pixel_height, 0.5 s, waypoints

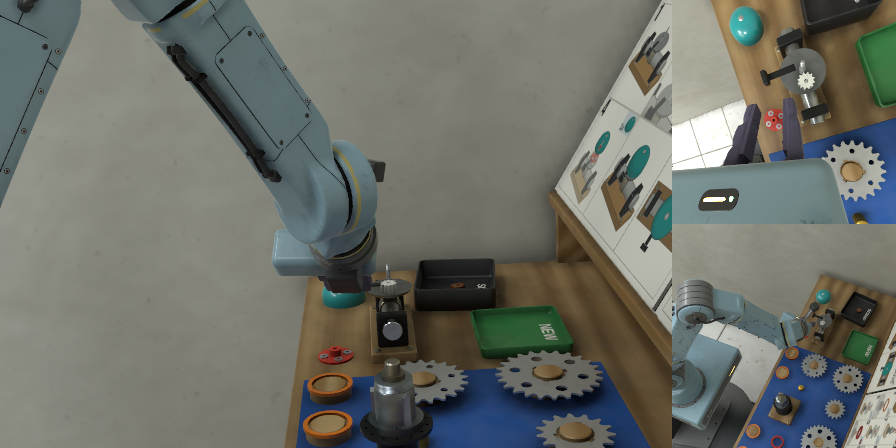R -2 355 939, 14 72 68, 98 0 -19, 27. Camera 440, -2 29 96, 100 8 0

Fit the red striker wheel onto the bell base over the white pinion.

R341322040500499500500
